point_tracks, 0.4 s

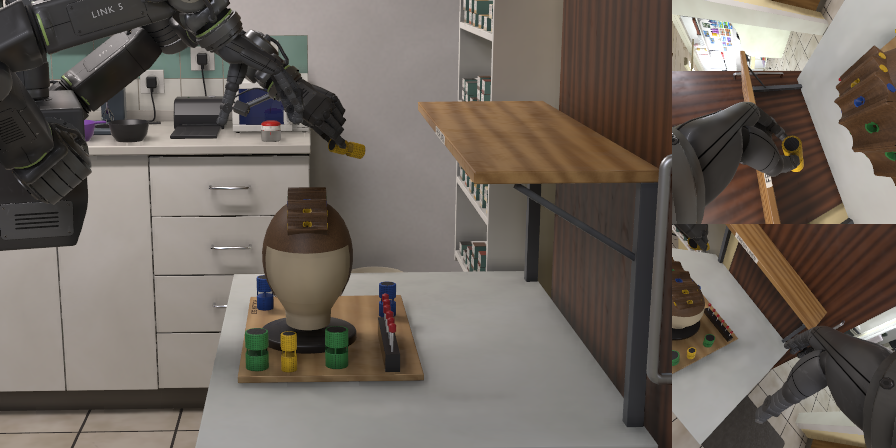R -106 -146 1529, 0 97 23, 96 -7 27, 81, tips 13 -10 103, 18 89 104, 3 90 105, -11 90 102, -24 88 86. L 0 -141 1907, 56 62 55, -53 -25 81, 12, tips 13 -22 104, 13 -55 105, 5 -38 55, -8 -34 49, -18 -35 44. Camera 661, 0 -97 -23
0: (256.1, 26.7, 1.501)
1: (221.2, 117.3, 1.515)
2: (293.3, 114.4, 1.542)
3: (0.013, -0.010, 0.103)
4: (0.018, 0.089, 0.104)
5: (0.003, 0.090, 0.105)
6: (-0.011, 0.090, 0.102)
7: (-0.024, 0.088, 0.086)
10: (294.0, 92.1, 1.841)
11: (330.1, 138.6, 1.920)
12: (340.0, 142.0, 1.894)
13: (0.013, -0.022, 0.104)
14: (0.013, -0.055, 0.105)
15: (0.005, -0.038, 0.055)
16: (-0.008, -0.034, 0.049)
17: (-0.018, -0.035, 0.044)

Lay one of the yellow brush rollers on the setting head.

0: (256.1, 26.6, 1.501)
1: (221.2, 117.2, 1.515)
2: (293.3, 114.3, 1.543)
10: (238.6, 126.4, 1.770)
11: (299.0, 154.7, 1.834)
12: (300.7, 161.5, 1.818)
13: (0.013, -0.028, 0.103)
14: (0.013, -0.050, 0.104)
16: (-0.008, -0.034, 0.050)
